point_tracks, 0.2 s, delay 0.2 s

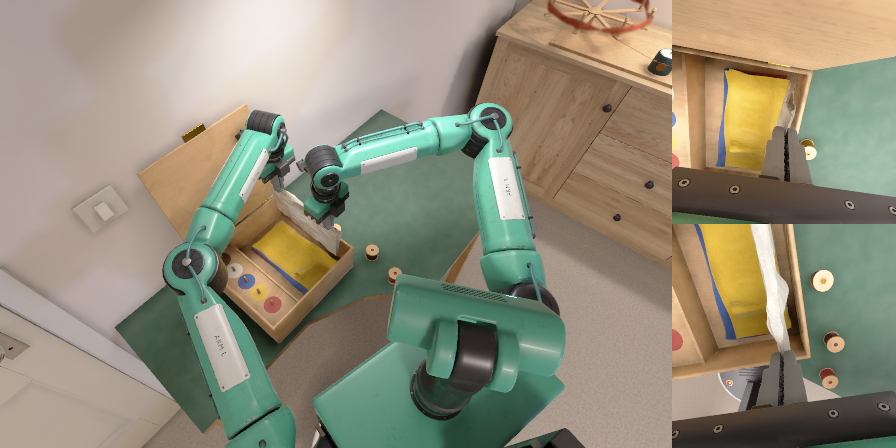R -19 -1 989, 3 58 82, 66 -62 42, 2. L -158 -104 1064, 2 58 82, 66 -62 42, 2. Base. Camera 1019, -2 -58 -82
0: (325.2, 192.5, 0.891)
1: (324.6, 225.2, 0.985)
2: (330.3, 219.9, 0.994)
10: (270.7, 153.9, 0.966)
11: (280.6, 183.0, 1.068)
12: (274.8, 187.7, 1.059)
base: (0.000, 0.000, 0.000)

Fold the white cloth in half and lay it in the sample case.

0: (328.2, 201.5, 0.928)
1: (328.1, 231.5, 1.023)
2: (333.1, 226.7, 1.031)
10: (275.5, 164.1, 1.004)
11: (285.0, 190.7, 1.107)
12: (280.0, 194.9, 1.099)
